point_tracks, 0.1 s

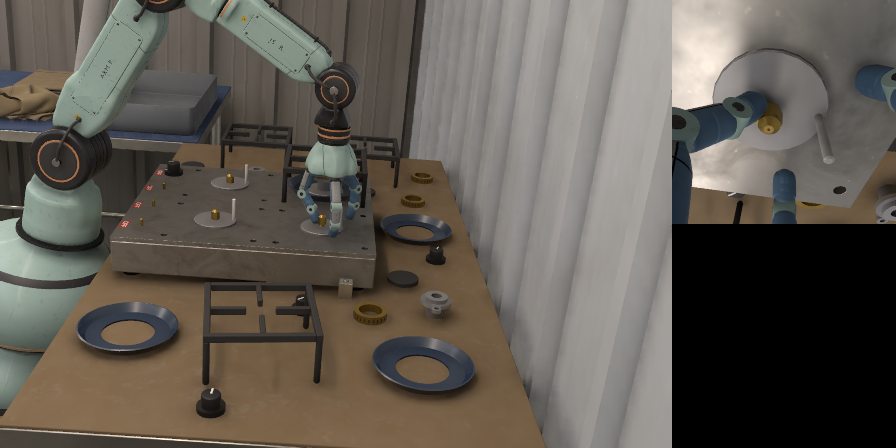R -16 -11 1518, -8 92 37, 94 19 -27, 73, tips 0 -21 147, 49 28 147, -48 28 147. Base. Camera 659, 7 -93 -37
0: (331.2, 155.8, 1.473)
1: (303.2, 212.3, 1.530)
2: (349.8, 221.7, 1.505)
3: (0.000, -0.021, 0.147)
4: (0.049, 0.028, 0.147)
5: (-0.048, 0.028, 0.147)
base: (0.000, 0.000, 0.000)

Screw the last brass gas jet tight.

0: (331.7, 157.0, 1.468)
1: (313.3, 212.1, 1.538)
2: (341.7, 225.1, 1.487)
3: (0.000, -0.011, 0.142)
4: (0.049, 0.029, 0.146)
